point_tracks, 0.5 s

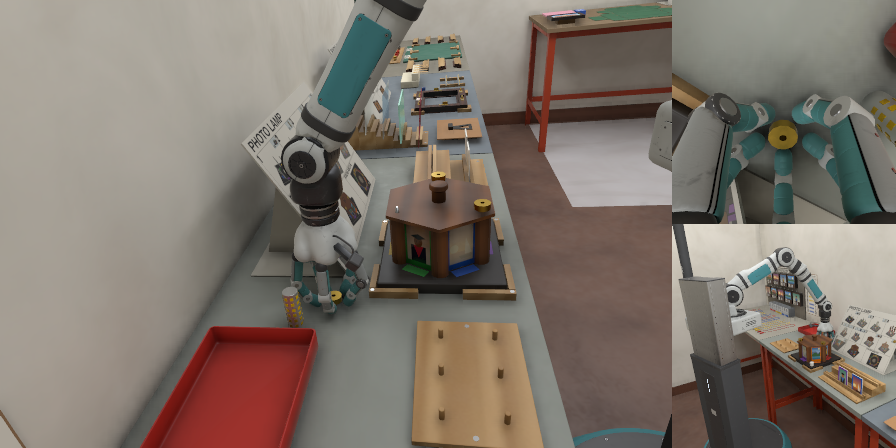R -5 120 799, 12 87 48, -89 -11 44, 37, tips 0 -27 146, 25 -9 147, 16 21 147, -16 21 147, -25 -9 146. Base. Camera 502, -12 -87 -48
0: (322.5, 232.8, 0.742)
1: (347.4, 297.2, 0.786)
2: (317.3, 291.2, 0.811)
3: (0.000, -0.027, 0.146)
4: (0.025, -0.009, 0.147)
5: (0.016, 0.021, 0.147)
6: (-0.016, 0.021, 0.147)
7: (-0.025, -0.009, 0.146)
base: (0.000, 0.000, 0.000)

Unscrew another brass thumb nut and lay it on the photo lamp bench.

0: (321.2, 201.2, 0.716)
1: (345.3, 271.8, 0.756)
2: (317.8, 262.4, 0.790)
4: (0.026, -0.009, 0.147)
6: (-0.016, 0.022, 0.147)
